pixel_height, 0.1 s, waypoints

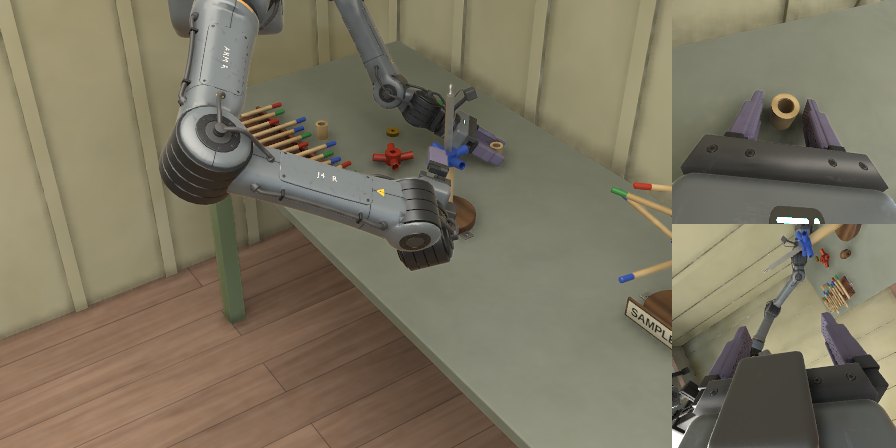R 117 825 1222, 9 18 98, -33 93 -14, 94. L 337 1137 1802, 86 50 -13, -14 0 -99, 52. Base. Camera 1156, -2 59 80, 100 3 0

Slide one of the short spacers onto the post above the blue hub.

R424181332 L497151020500500501460 B500500500
